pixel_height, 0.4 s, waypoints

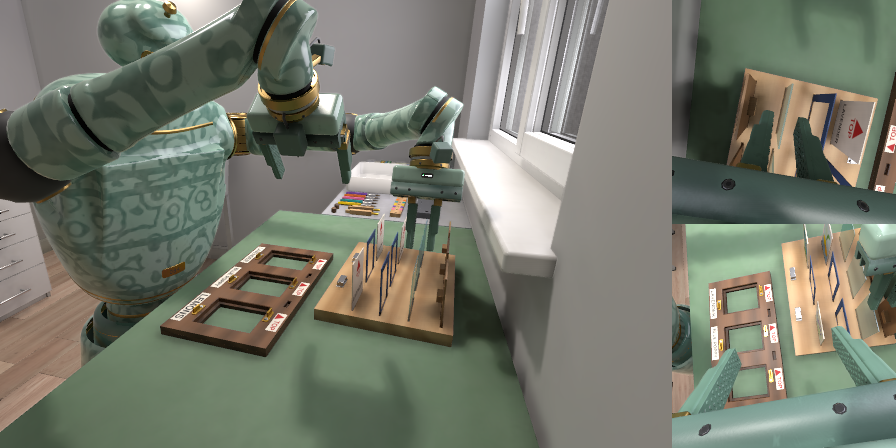R -33 114 541, 15 79 59, 97 -1 -23, 91. L 144 234 570, -9 94 -34, -95 1 30, 22. Base. Camera 377, 1 34 94, 100 -2 0

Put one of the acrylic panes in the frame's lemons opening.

R311170264 L415255121500500501495 B500500500
